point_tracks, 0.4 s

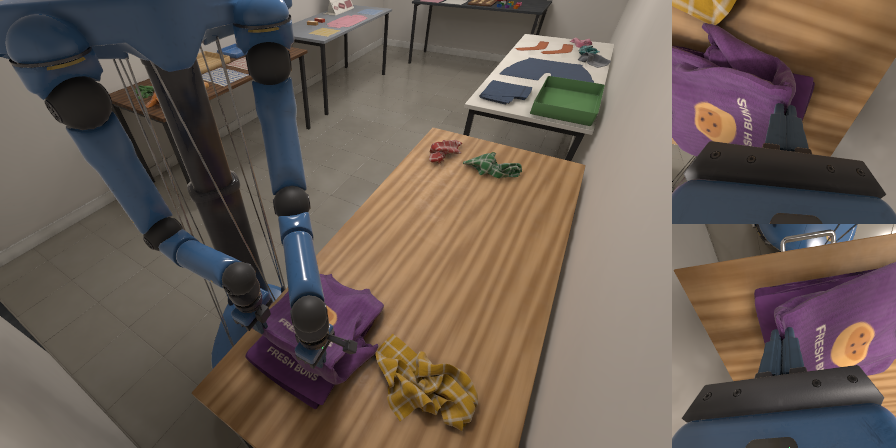R -208 281 941, 6 70 71, 51 -63 58, 6. L -43 344 865, 6 71 70, -51 63 -59, 4. Base. Camera 1798, -4 -73 -68
0: (249.1, 301.8, 0.856)
1: (256.4, 329.1, 0.933)
2: (262.4, 321.4, 0.948)
10: (313.3, 336.6, 0.781)
11: (315.5, 363.2, 0.858)
12: (320.6, 355.0, 0.872)
base: (0.000, 0.000, 0.000)

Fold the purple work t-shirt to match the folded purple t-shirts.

0: (244.1, 317.2, 0.859)
1: (252.8, 342.1, 0.939)
2: (258.8, 334.1, 0.954)
10: (307.4, 353.3, 0.784)
11: (311.8, 375.9, 0.866)
12: (316.0, 368.8, 0.877)
